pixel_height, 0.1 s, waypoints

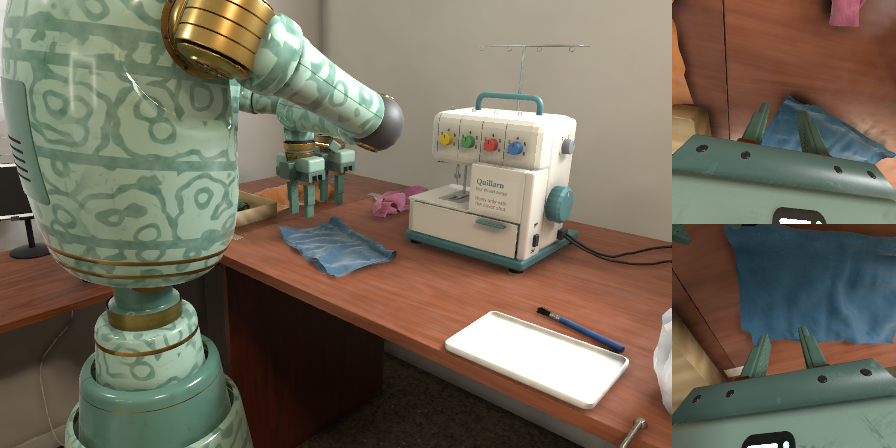R -75 343 1165, 2 100 0, 69 -1 -72, 40. L -10 348 1284, -1 100 0, 69 1 -72, 40. Base. Camera 416, 0 31 95, 100 0 0

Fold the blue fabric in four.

R292206074501517500500 L329197068499517499500
